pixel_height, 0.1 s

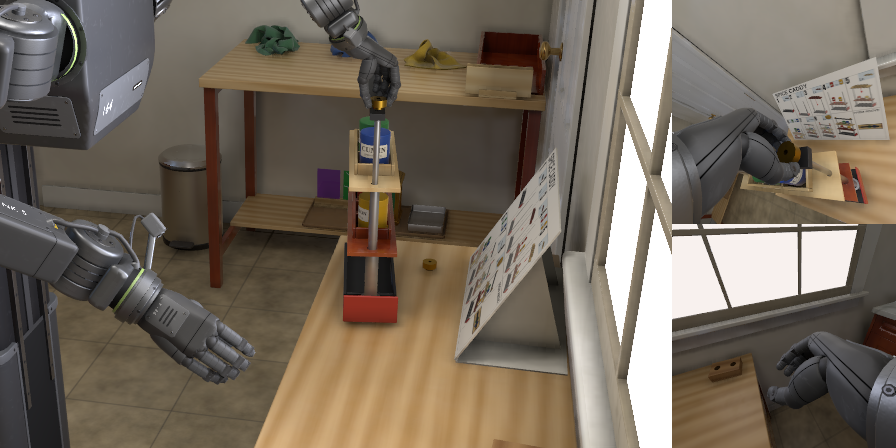R -105 587 978, 54 71 46, 65 0 -76, 24, tips 13 21 104, 18 58 106, 3 58 105, -11 58 103, -23 60 91. L 81 467 1595, 0 100 0, -87 0 -49, 23, tips 12 -22 104, 18 -58 106, 3 -57 104, -10 -54 102, -23 -56 92. Base. Camera 889, 1 40 92, 100 -2 0

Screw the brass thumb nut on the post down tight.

R234347303 L377099423500505500484t503477492i499516495m501505498r500502500l500503500
